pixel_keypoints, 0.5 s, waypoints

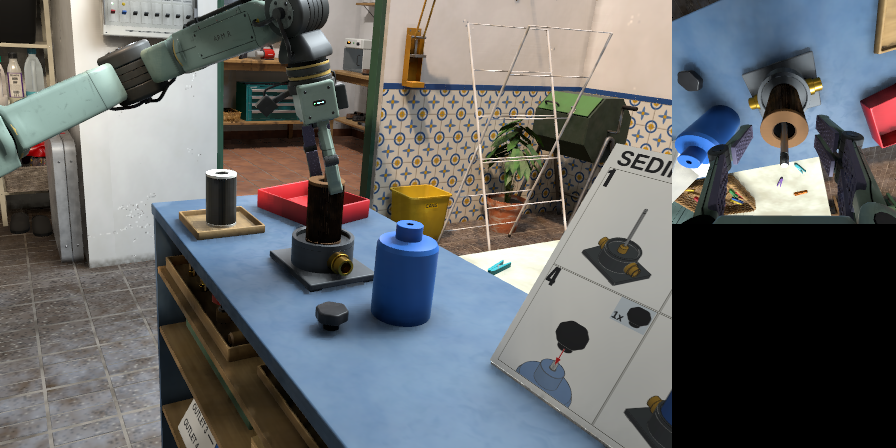R -11 -74 901, 17 92 36, -21 -32 92, 78. Base. Camera 371, 7 -95 -32

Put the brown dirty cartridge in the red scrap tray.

R476339510494460527487444493 B500500500
